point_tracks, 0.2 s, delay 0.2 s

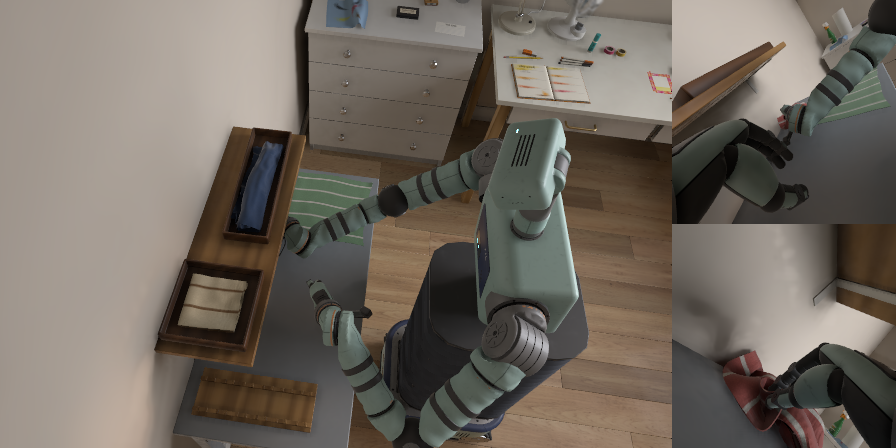R -220 -43 1555, -43 -10 90, -38 -88 -28, 0, tips 14 34 106, 18 45 106, 3 41 107. L -38 185 1268, -3 27 96, 51 83 -22, 30, tips 13 -18 104, 18 -61 105, 4 -61 105. Base. Camera 2111, 4 -55 -83
0: (277.1, 212.2, 1.448)
1: (265.8, 211.9, 1.558)
2: (263.0, 206.2, 1.552)
3: (0.014, 0.034, 0.106)
4: (0.018, 0.045, 0.106)
5: (0.003, 0.041, 0.107)
10: (320.2, 289.2, 1.152)
11: (325.1, 304.2, 1.262)
12: (315.3, 287.3, 1.273)
13: (0.013, -0.018, 0.104)
14: (0.018, -0.061, 0.105)
15: (0.004, -0.061, 0.105)
base: (0.000, 0.000, 0.000)

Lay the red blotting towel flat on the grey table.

0: (277.3, 213.5, 1.439)
1: (265.0, 213.6, 1.549)
2: (262.0, 208.0, 1.543)
3: (0.015, 0.058, 0.097)
4: (0.016, 0.032, 0.100)
5: (0.004, 0.032, 0.102)
10: (321.1, 292.0, 1.148)
11: (326.1, 306.9, 1.258)
12: (316.3, 289.8, 1.269)
14: (0.018, -0.060, 0.105)
15: (0.004, -0.060, 0.105)
